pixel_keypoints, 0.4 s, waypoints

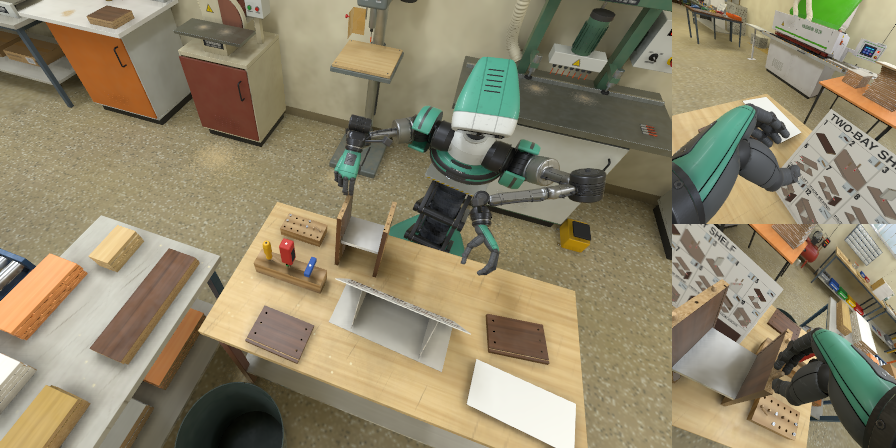R 50 -121 1189, -4 63 77, -33 72 -61, 11, tips 15 33 124, 24 60 125, 7 60 125, -10 41 64, -21 39 59. L 436 134 1084, -56 82 9, -70 -53 48, 42, tips 15 -18 124, 21 -75 126, 3 -75 125, -13 -76 122, -28 -78 109. Base. Camera 1209, 3 -60 -80

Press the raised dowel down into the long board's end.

R516406498515440501512452496t500499500i500503500m500502500r500499502l500500500 L657515500625552502644571498t500501500i500500500m500499500r500501500l500501500
